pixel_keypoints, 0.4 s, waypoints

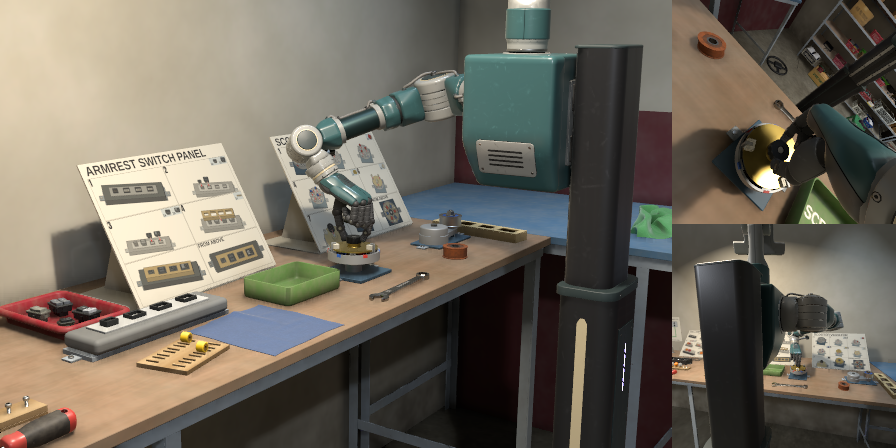R 39 25 1966, 2 98 22, 94 6 -33, 15, tips 15 25 124, 15 66 125, 7 44 69, -10 40 61, -21 40 55. Base. Camera 515, 0 -98 -21

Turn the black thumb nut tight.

R518434500516515501520517498t504525492i504477492m500500495r500500497l500501497 B500500500
